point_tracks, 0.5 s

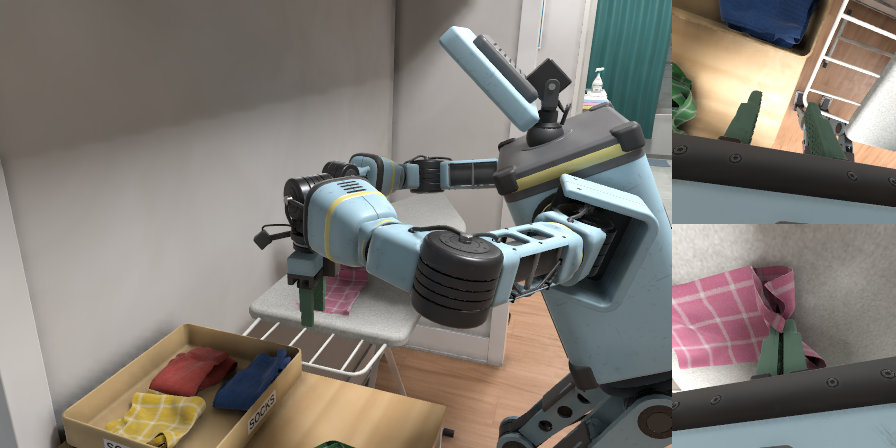R 14 83 1379, 2 96 29, 25 -28 93, 2. L -39 152 947, 0 94 33, 31 -32 90, 47. Base. Camera 1466, -1 -95 -33
0: (340.0, 210.0, 1.344)
1: (339.6, 257.1, 1.368)
2: (341.7, 254.1, 1.389)
10: (311.2, 246.4, 0.907)
11: (318.9, 301.7, 0.977)
12: (305.6, 319.5, 0.917)
base: (0.000, 0.000, 0.000)

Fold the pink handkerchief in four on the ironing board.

0: (331.5, 210.2, 1.269)
1: (332.2, 258.6, 1.304)
2: (334.6, 254.7, 1.324)
10: (311.1, 246.5, 0.907)
11: (318.9, 301.8, 0.977)
12: (305.6, 319.6, 0.917)
